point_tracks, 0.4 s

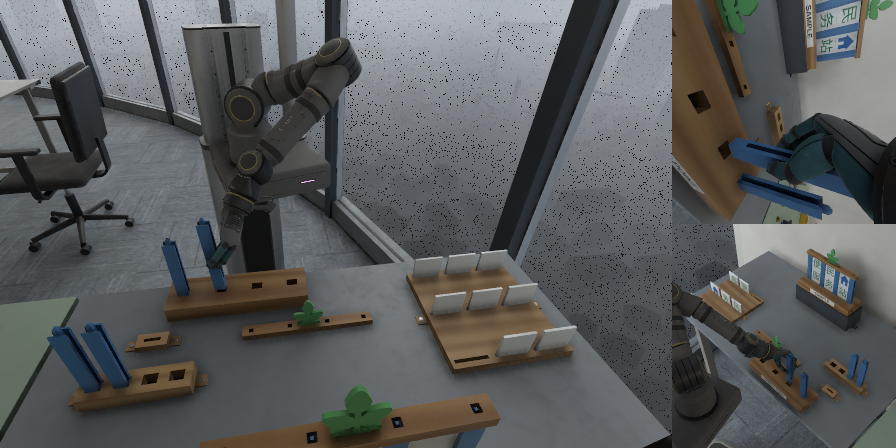R -259 77 757, -59 72 37, 17 56 -81, 13, tips 13 26 104, 17 52 105, 3 51 106. Base. Camera 625, 2 -82 -57
0: (241.9, 218.7, 0.713)
1: (215.0, 254.2, 0.770)
2: (213.4, 264.1, 0.744)
3: (0.013, 0.026, 0.104)
4: (0.017, 0.052, 0.105)
5: (0.003, 0.051, 0.106)
base: (0.000, 0.000, 0.000)

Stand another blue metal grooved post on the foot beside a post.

0: (243.2, 220.8, 0.719)
1: (216.1, 257.6, 0.771)
2: (215.2, 263.6, 0.755)
3: (0.014, 0.040, 0.100)
4: (0.017, 0.044, 0.103)
5: (0.004, 0.044, 0.103)
